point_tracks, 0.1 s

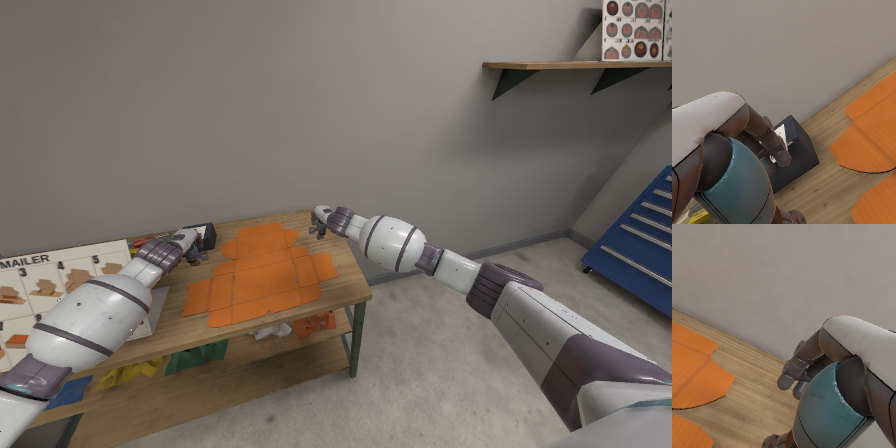R -78 21 958, -24 55 80, -24 -84 50, 53, tips 21 21 153, 30 94 155, 6 94 154. L -519 109 843, -18 54 82, 26 83 -49, 52, tips 21 -22 153, 30 -94 154, 6 -95 154. Base. Head -15 37. Camera 1532, 0 -80 -60
0: (322.1, 211.3, 0.861)
1: (318.3, 235.3, 0.940)
2: (314.9, 220.8, 0.976)
3: (0.021, 0.021, 0.153)
4: (0.030, 0.094, 0.155)
5: (0.006, 0.094, 0.154)
10: (184.2, 236.4, 0.745)
11: (195.5, 261.1, 0.826)
12: (196.2, 243.8, 0.861)
13: (0.021, -0.022, 0.153)
14: (0.030, -0.094, 0.154)
15: (0.006, -0.095, 0.154)
base: (0.000, 0.000, 0.000)
head: (-0.263, 0.645)

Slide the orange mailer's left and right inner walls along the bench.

0: (322.4, 219.6, 0.879)
1: (318.6, 242.6, 0.957)
2: (315.3, 228.1, 0.993)
3: (0.021, 0.022, 0.153)
4: (0.030, 0.094, 0.154)
10: (187.9, 245.4, 0.762)
11: (198.6, 268.7, 0.843)
12: (199.2, 251.5, 0.878)
13: (0.022, -0.022, 0.153)
